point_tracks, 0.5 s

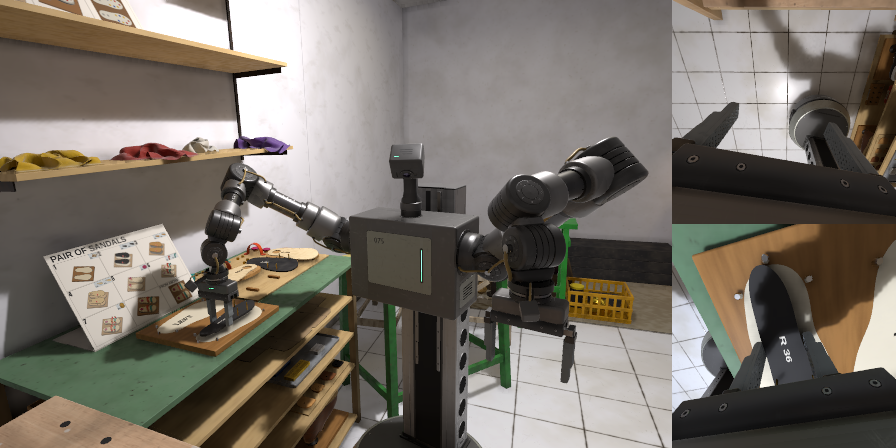R -336 281 1223, 4 98 21, -90 -5 42, 48. L 328 239 720, 5 97 22, -78 -10 61, 110. Base. Camera 568, -5 -97 -22
0: (216.0, 280.2, 1.198)
1: (229.5, 320.8, 1.208)
2: (211.1, 317.4, 1.237)
10: (528.7, 296.6, 0.694)
11: (487.1, 351.0, 0.760)
12: (567.5, 373.7, 0.681)
base: (0.000, 0.000, 0.000)

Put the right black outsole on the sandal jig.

0: (216.2, 284.9, 1.201)
1: (235.7, 326.3, 1.203)
2: (206.4, 321.0, 1.248)
10: (528.6, 296.6, 0.694)
11: (487.0, 350.9, 0.760)
12: (567.3, 373.6, 0.681)
